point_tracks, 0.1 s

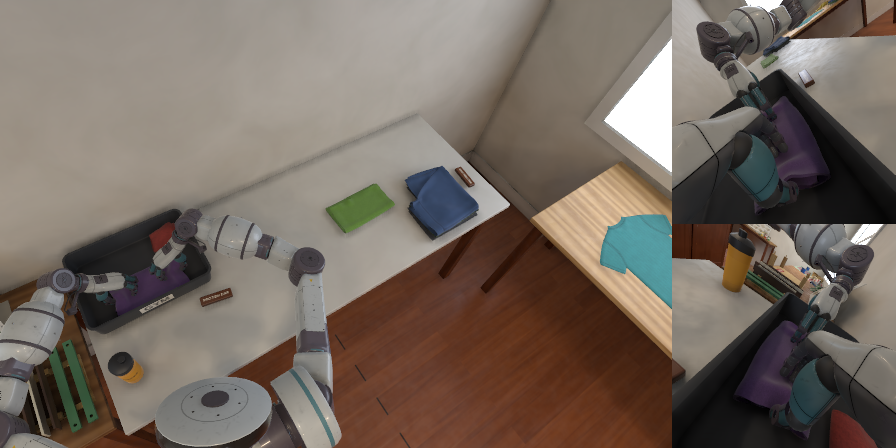R -628 182 1621, -12 56 82, -82 40 -40, 50, tips 22 23 153, 30 94 154, 6 93 154. L -786 265 1552, -4 52 85, -83 45 -32, 53, tips 22 -21 153, 30 -94 154, 6 -95 154. Base. Camera 1546, 8 -54 -84
0: (165.1, 254.8, 1.523)
1: (180.5, 266.2, 1.635)
2: (162.6, 274.5, 1.607)
3: (0.022, 0.023, 0.153)
4: (0.030, 0.094, 0.154)
5: (0.006, 0.093, 0.154)
10: (107.8, 281.7, 1.449)
11: (111.5, 299.9, 1.540)
12: (131.2, 290.0, 1.563)
13: (0.022, -0.021, 0.153)
14: (0.030, -0.094, 0.154)
15: (0.006, -0.095, 0.154)
base: (0.000, 0.000, 0.000)

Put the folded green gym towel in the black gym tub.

0: (165.9, 254.3, 1.524)
1: (180.0, 266.4, 1.635)
2: (164.6, 273.4, 1.611)
3: (0.022, 0.029, 0.152)
4: (0.030, 0.090, 0.153)
5: (0.006, 0.091, 0.154)
10: (106.9, 282.0, 1.449)
11: (110.5, 300.3, 1.539)
12: (130.3, 290.2, 1.562)
13: (0.021, -0.021, 0.153)
14: (0.030, -0.094, 0.155)
15: (0.006, -0.096, 0.154)
